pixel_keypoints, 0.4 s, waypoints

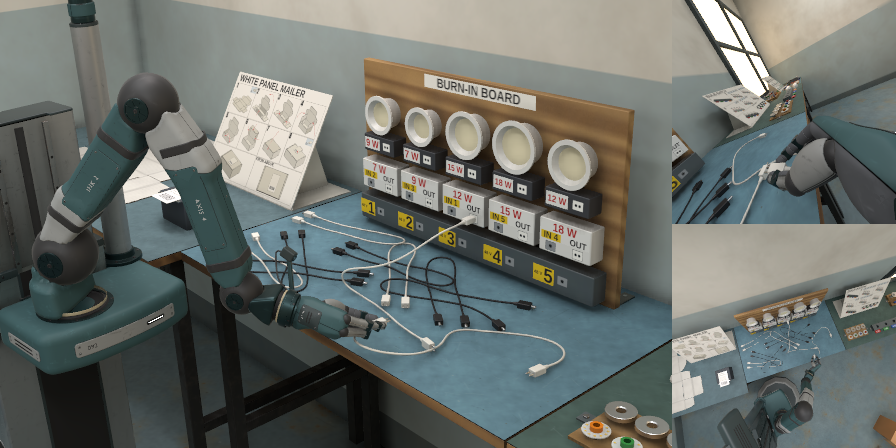R 68 170 1545, 86 15 49, 43 32 -85, 5, tips 16 33 124, 16 59 125, 7 46 62. Base. Camera 802, -5 -92 -38

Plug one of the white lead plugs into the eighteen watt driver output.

R526609501578618503584625506t501510497i501492498m500500501 B500500500
